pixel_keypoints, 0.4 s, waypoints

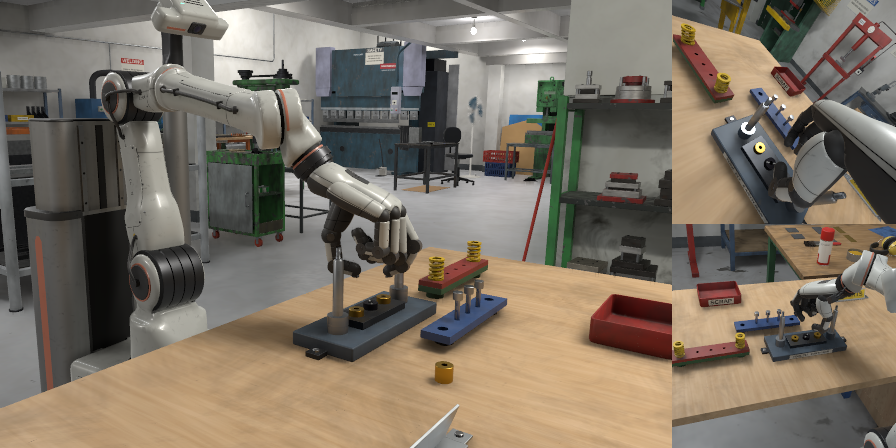R 57 87 934, 5 98 17, 98 -1 -18, 18, tips 24 39 155, 24 95 156, 9 62 106, -14 57 94, -30 56 85. Base. Camera 1202, 1 -98 -19

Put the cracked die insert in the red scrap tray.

R530518510t500500500i500500500m500500500r500500500l500500500 B500500500
